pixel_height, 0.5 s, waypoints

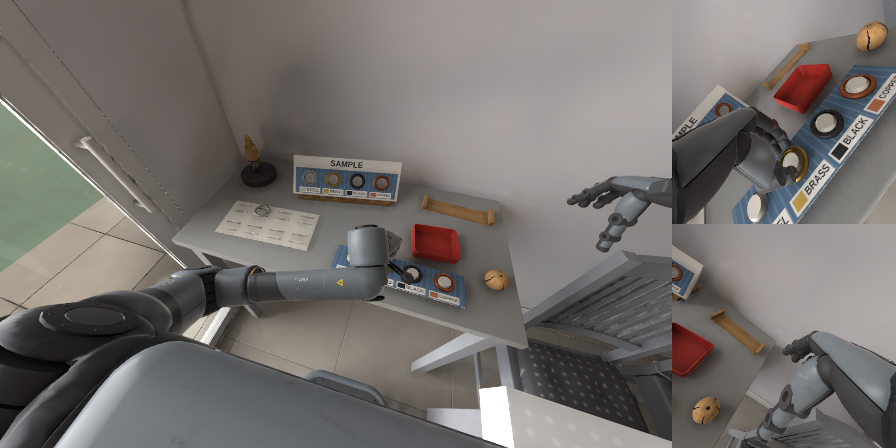R 509 343 285, -1 100 -1, 29 1 96, 96, tips 17 -13 122, 29 106 123, 6 107 124, -18 107 121. L 132 544 309, 0 100 0, -56 0 -83, 28, tips 17 -26 123, 26 -70 124, 6 -70 124, -13 -40 66. Base. Camera 595, 0 78 63, 100 0 0

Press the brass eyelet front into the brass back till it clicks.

R591220252t500500501i500500500m500500500r500500500 L381264035500500500505t500504501i500499500m500499500r500500501 B500500500
